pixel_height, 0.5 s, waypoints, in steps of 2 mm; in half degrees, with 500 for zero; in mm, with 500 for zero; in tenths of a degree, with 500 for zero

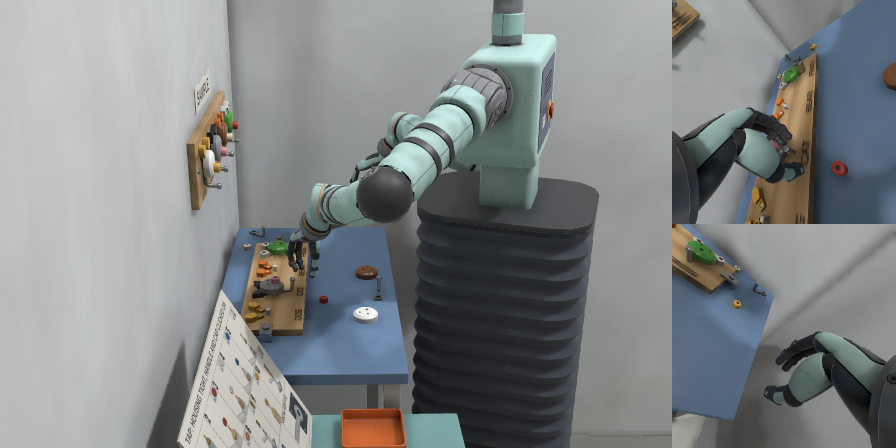R 75 704 1998, 0 100 0, -94 0 33, 31, tips 12 17 104, 20 61 105, 5 61 105. L -72 724 1570, 1 100 -1, 66 -1 -75, 34, tips 12 -16 104, 21 -62 105, 6 -63 105. Base. Camera 1639, 0 37 93, 100 1 0

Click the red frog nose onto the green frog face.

R366192468t500499500i500500500m500500500 L323282442501472501501t500500500i500499500m500500500 B500500500
